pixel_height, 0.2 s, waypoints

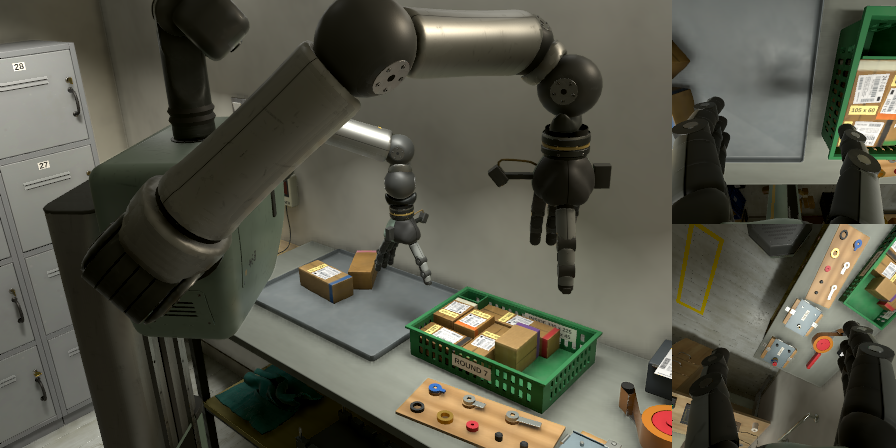R 280 392 804, 0 100 0, 18 0 98, 126, tips 0 -75 145, 23 74 147, 0 74 147, -23 74 147. L 123 722 1457, 2 100 0, 66 -1 -76, 126, tips 0 75 145, 23 -74 146, 0 -74 146, -23 -74 147. Base. Camera 869, -3 37 93, 100 7 0

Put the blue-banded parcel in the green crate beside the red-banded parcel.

R557255478500500500500 L384264144501501500500t500500500i500500500m500500500r500500500 B500500500
